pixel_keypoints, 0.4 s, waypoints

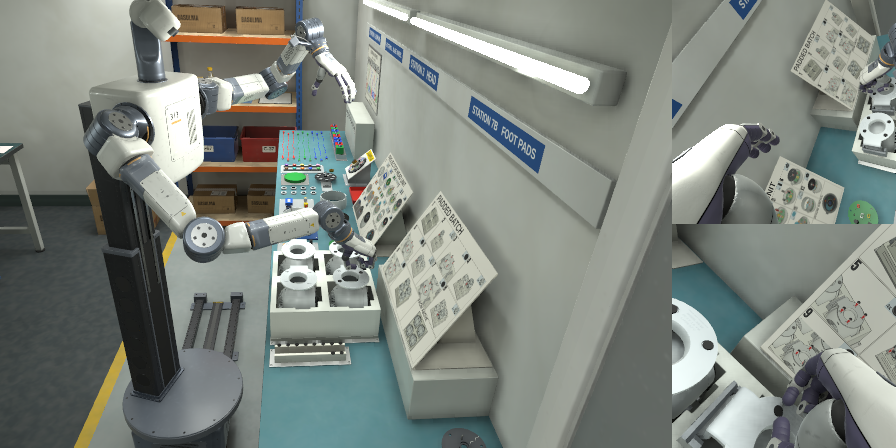R 67 135 1372, -4 88 47, 96 -9 25, 4, tips 18 33 106, 18 61 108, 6 43 74, -10 41 66, -22 40 59. L -18 -416 1550, -4 89 46, -81 -30 51, 96, tips 15 21 118, 21 -114 119, 4 -115 121, -13 -115 117, -28 -113 96. Base. Camera 929, 4 -88 -47

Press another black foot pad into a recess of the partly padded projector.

R525512498514566495525566498t500499500i500500500m500500500r500500499l500500500 L495253500t500500500i500499499m500499499r500501500l500500500 B500500500
